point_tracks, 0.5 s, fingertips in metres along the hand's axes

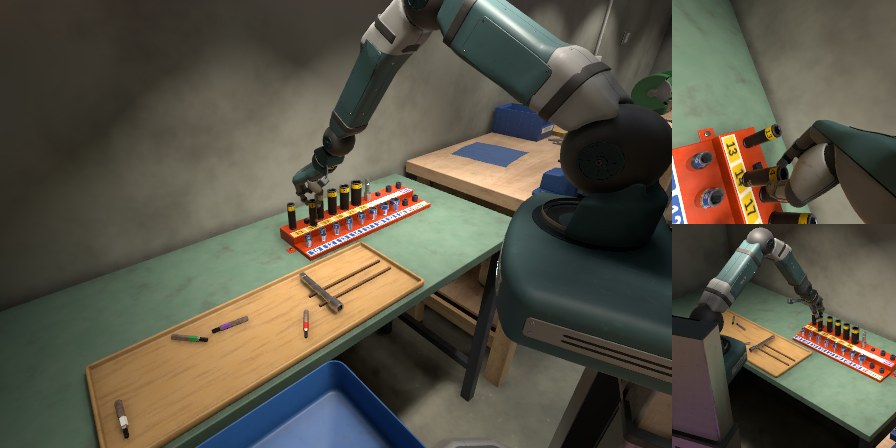R -69 -61 1018, 15 73 67, -87 -22 43, 10, tips 15 29 124, 15 62 126, 7 45 64. Base. Camera 554, -3 -87 -49
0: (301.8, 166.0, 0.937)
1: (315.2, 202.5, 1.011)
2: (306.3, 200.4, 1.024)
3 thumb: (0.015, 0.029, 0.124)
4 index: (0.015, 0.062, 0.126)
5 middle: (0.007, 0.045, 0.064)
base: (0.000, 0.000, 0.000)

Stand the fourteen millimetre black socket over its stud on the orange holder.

0: (306.4, 161.8, 0.957)
1: (313.3, 202.7, 1.013)
2: (308.5, 200.6, 1.026)
3 thumb: (0.016, 0.036, 0.122)
4 index: (0.016, 0.056, 0.124)
base: (0.000, 0.000, 0.001)
